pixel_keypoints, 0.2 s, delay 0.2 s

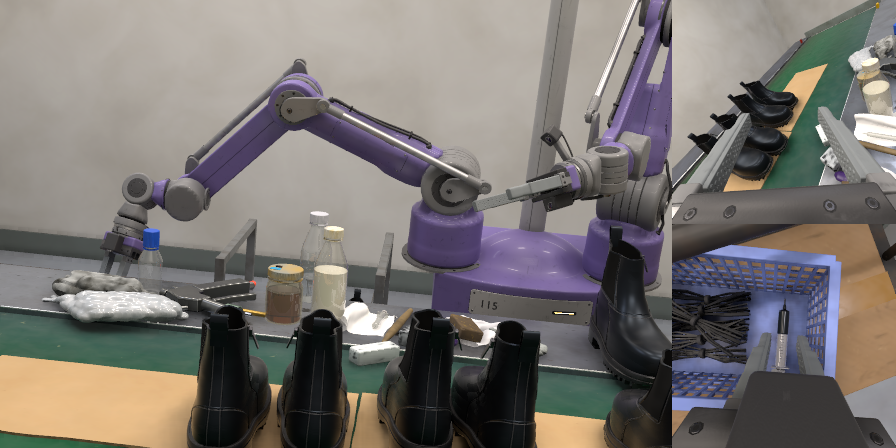R -478 156 2099, -30 94 -16, -86 -19 48, 30. L 253 -39 1599, -85 22 -48, -45 19 87, 80. Camera 1310, 8 -97 -23

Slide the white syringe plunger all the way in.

R293468495283554495265547495 L716439500
